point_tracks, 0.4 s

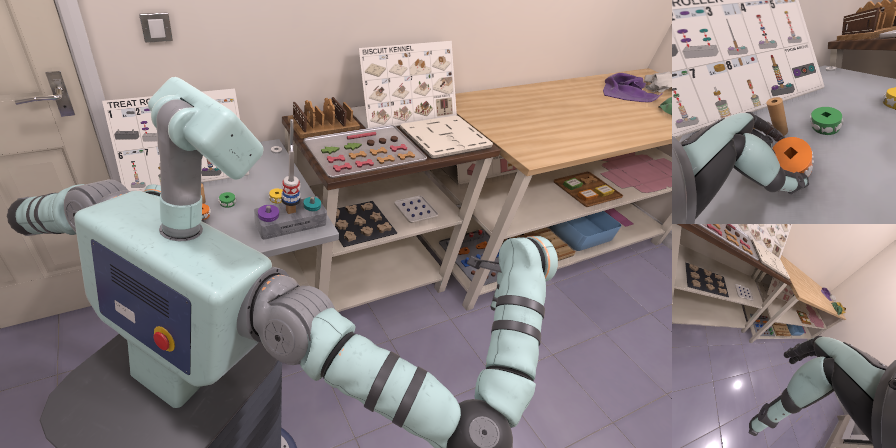R 342 136 914, -8 75 65, 53 -53 67, 81, tips 13 -10 103, 18 89 104, 3 90 105. L -431 -44 1399, 47 51 72, 35 64 -69, 31, tips 13 -9 104, 13 -69 106, 5 -37 57. Base. Camera 942, 8 -75 -65
0: (520.9, 247.3, 0.836)
1: (493.4, 304.6, 0.880)
2: (506.8, 274.2, 0.948)
3: (0.013, -0.010, 0.103)
4: (0.018, 0.089, 0.104)
5: (0.003, 0.090, 0.105)
10: (171.0, 187.7, 1.313)
11: (200.2, 214.2, 1.382)
12: (197.9, 204.4, 1.416)
13: (0.013, -0.009, 0.104)
14: (0.013, -0.069, 0.106)
15: (0.005, -0.037, 0.057)
base: (0.000, 0.000, 0.000)

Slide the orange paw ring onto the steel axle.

10: (171.5, 173.1, 1.279)
11: (201.0, 199.8, 1.352)
12: (199.4, 192.8, 1.377)
13: (0.013, -0.016, 0.104)
14: (0.013, -0.061, 0.105)
15: (0.005, -0.037, 0.054)
